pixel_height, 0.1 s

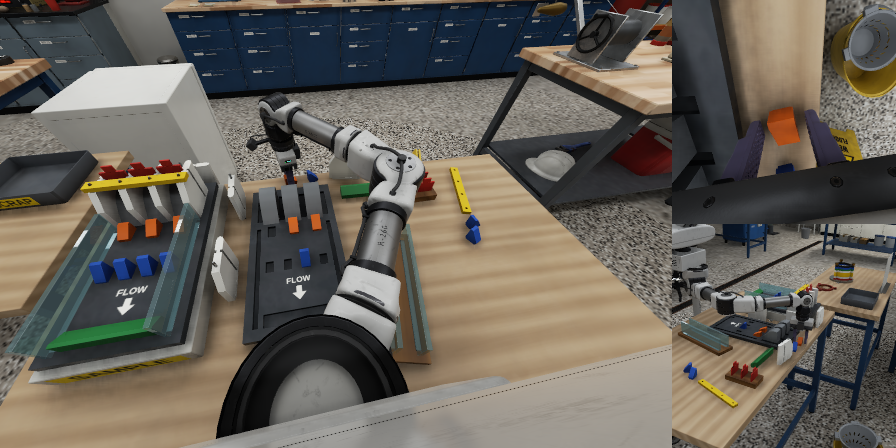R -154 486 577, 0 100 0, -36 -1 93, 44. Base. Head -10 52. Camera 508, 0 78 62, 100 0 0

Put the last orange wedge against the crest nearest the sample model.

R288177023500500500460
